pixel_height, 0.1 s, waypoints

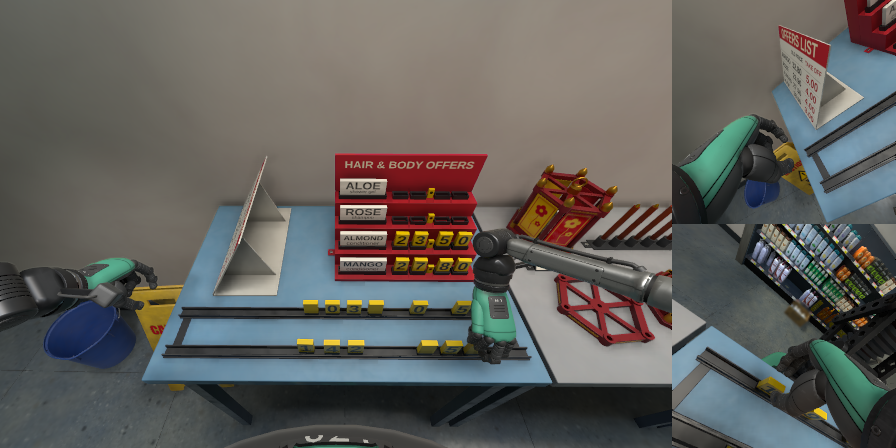R 311 587 226, -1 100 0, 0 0 -100, 30, tips 15 25 125, 24 69 126, 6 70 125, -10 41 66, -21 39 60. L -378 483 263, 0 100 0, 0 0 -100, 5, tips 15 -39 124, 21 -82 125, 6 -37 72, -10 -40 66, -22 -39 60. Base. Head 0 46. Camera 669, 0 72 69, 100 0 0

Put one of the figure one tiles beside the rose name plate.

R479343063500501500487t500509500i500490500m500492500r500500500l501500499 L140299186501500500499t500499499i500500500m500500500r500499499l500500500 B500500500 E501499
